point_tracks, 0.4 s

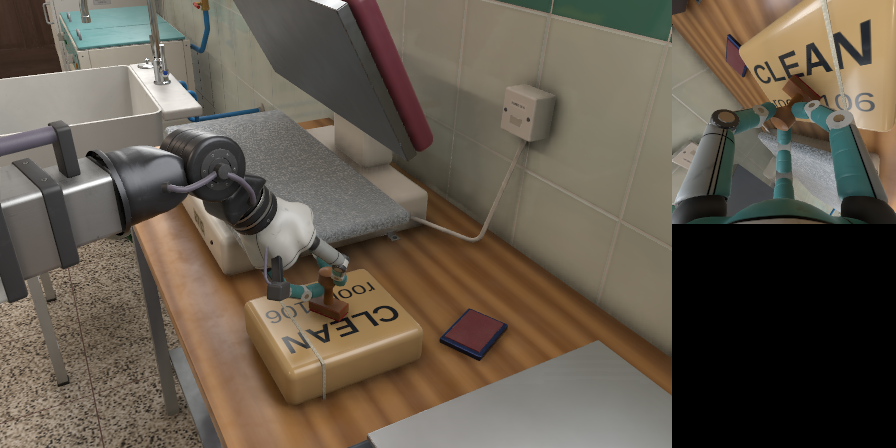R -13 69 790, 51 54 67, -79 -1 61, 22, tips 0 -19 146, 16 10 146, -17 10 146. Camera 573, 0 -87 -50
0: (271.5, 227.2, 0.709)
1: (337.7, 276.6, 0.777)
2: (312.7, 274.7, 0.803)
3: (0.000, -0.019, 0.146)
4: (0.016, 0.010, 0.146)
5: (-0.017, 0.010, 0.146)

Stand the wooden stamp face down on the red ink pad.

0: (270.9, 216.3, 0.702)
1: (333.0, 266.9, 0.775)
2: (316.9, 265.8, 0.791)
3: (0.000, -0.011, 0.144)
4: (0.007, 0.004, 0.142)
5: (-0.008, 0.004, 0.142)
